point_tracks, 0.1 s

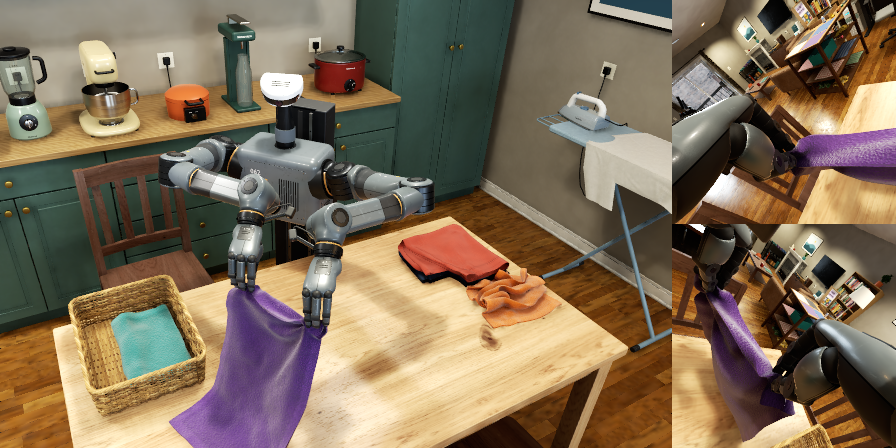R -201 140 1297, -7 95 31, -13 30 -94, 1, tips 17 36 124, 24 54 125, 6 52 126, -13 48 121. L -50 206 1204, -6 95 31, 14 -30 94, 0, tips 17 -36 124, 24 -52 125, 6 -53 125, -13 -48 121. Base. Camera 1915, 3 -85 -53
0: (249.4, 234.4, 1.260)
1: (249.6, 281.3, 1.307)
2: (247.1, 284.9, 1.288)
3: (0.017, 0.036, 0.124)
4: (0.024, 0.054, 0.125)
5: (0.006, 0.052, 0.126)
6: (-0.013, 0.048, 0.121)
10: (314.3, 267.2, 1.167)
11: (312.5, 316.5, 1.213)
12: (310.9, 320.9, 1.194)
13: (0.017, -0.036, 0.124)
14: (0.024, -0.052, 0.125)
15: (0.006, -0.053, 0.125)
16: (-0.013, -0.048, 0.121)
base: (0.000, 0.000, 0.000)

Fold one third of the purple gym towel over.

0: (248.5, 230.6, 1.254)
1: (248.8, 278.0, 1.301)
2: (246.5, 281.4, 1.282)
3: (0.021, 0.070, 0.107)
4: (0.022, 0.032, 0.115)
5: (0.006, 0.039, 0.118)
6: (-0.012, 0.048, 0.121)
10: (315.5, 262.6, 1.163)
11: (313.3, 312.5, 1.209)
12: (311.6, 316.7, 1.190)
13: (0.021, -0.069, 0.107)
14: (0.022, -0.030, 0.115)
15: (0.006, -0.042, 0.119)
16: (-0.012, -0.048, 0.121)
